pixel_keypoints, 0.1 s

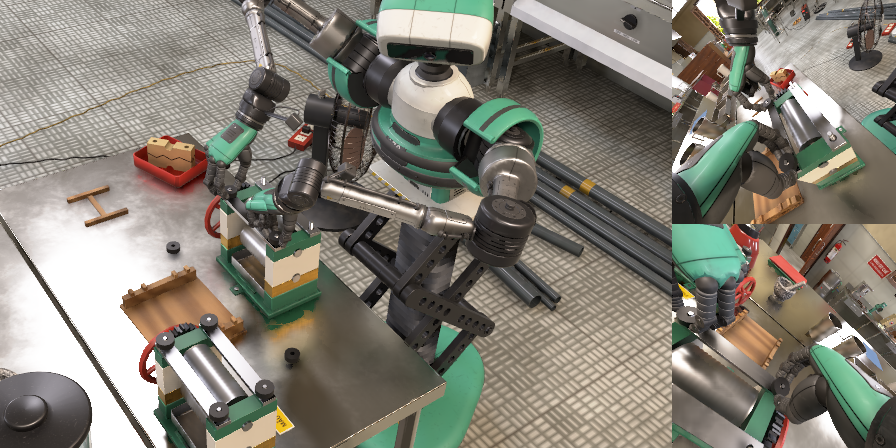R -210 -70 1658, -7 78 62, -75 37 -55, 20, tips 12 31 123, 24 66 125, 6 66 124, -9 40 60, -21 40 54. L -111 23 1554, -7 78 62, 60 53 -60, 21, tips 17 -29 124, 24 -66 125, 6 -65 125, -10 -41 57, -21 -40 52. Base. Camera 1183, 7 -78 -62

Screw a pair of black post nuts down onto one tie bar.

R394370499401446494388447504t508523491i498487496m500490496r500501498l500501498 L442440500441524502439511498t498490497i498508498m500505499r499499499l500500499 B500500500
